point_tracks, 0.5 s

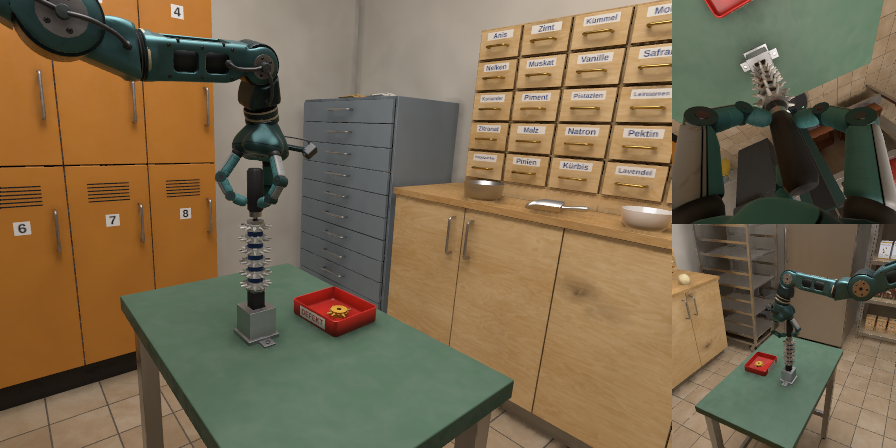R -145 -27 718, -10 99 -7, -18 -8 -98, 28, tips 0 -24 135, 18 11 136, -18 10 136. Base. Camera 391, 4 -97 -23
0: (260.7, 140.9, 0.726)
1: (257.9, 209.1, 0.741)
2: (247.7, 205.8, 0.694)
3: (0.000, -0.024, 0.135)
4: (0.018, 0.011, 0.136)
5: (-0.018, 0.010, 0.136)
base: (0.000, 0.000, 0.000)

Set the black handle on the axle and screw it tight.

0: (242.2, 140.6, 0.715)
1: (245.6, 209.9, 0.739)
2: (266.3, 205.2, 0.701)
3: (0.000, -0.028, 0.136)
4: (0.024, 0.014, 0.136)
5: (-0.023, 0.013, 0.137)
